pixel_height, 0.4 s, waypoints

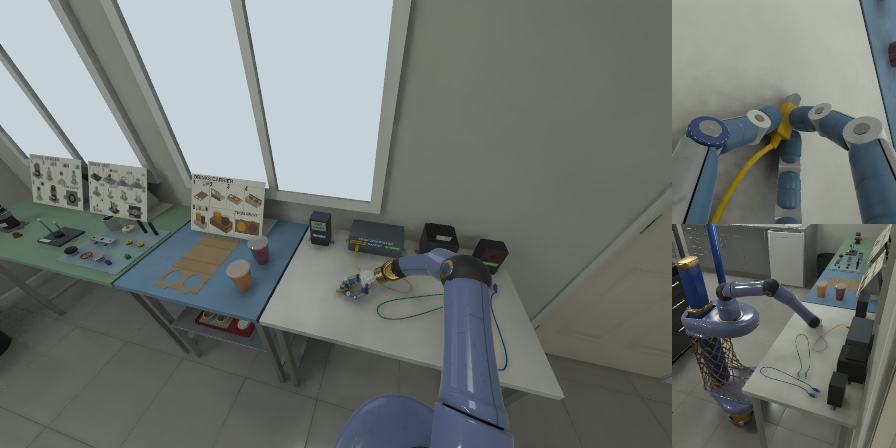R 35 762 548, -81 58 4, -25 -41 88, 9, tips 0 -11 146, 10 7 145, -9 11 145. Base. Camera 779, 0 62 79, 100 0 0

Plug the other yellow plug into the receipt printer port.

R344285037500500500491t500515492i490488491m512483489 B500500500
